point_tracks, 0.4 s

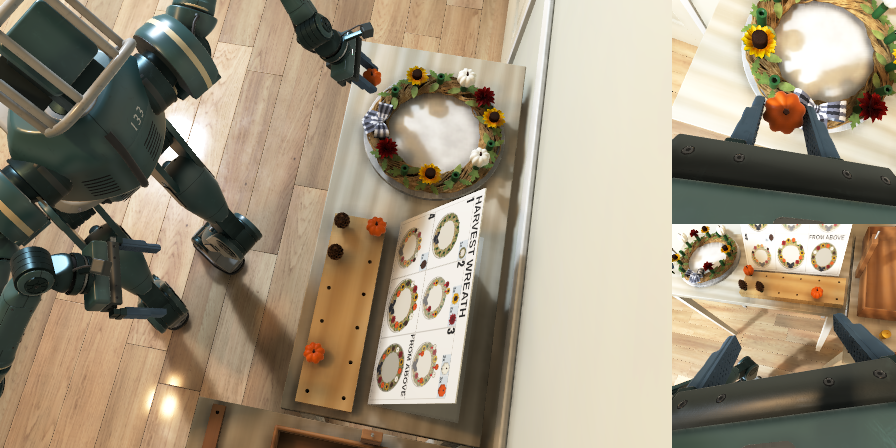R -318 99 1265, 77 12 63, 18 91 -39, 110. L 82 -337 1663, 62 33 72, -7 93 -36, 45. Base. Camera 2336, -2 -36 -93
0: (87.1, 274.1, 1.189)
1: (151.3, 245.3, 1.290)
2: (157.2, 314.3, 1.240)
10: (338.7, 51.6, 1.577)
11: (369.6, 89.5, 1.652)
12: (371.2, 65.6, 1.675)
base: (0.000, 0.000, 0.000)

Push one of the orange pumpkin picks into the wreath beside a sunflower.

0: (87.2, 274.2, 1.189)
1: (151.4, 245.4, 1.290)
2: (157.3, 314.5, 1.240)
10: (339.4, 46.4, 1.583)
11: (370.5, 82.7, 1.659)
12: (371.4, 61.3, 1.680)
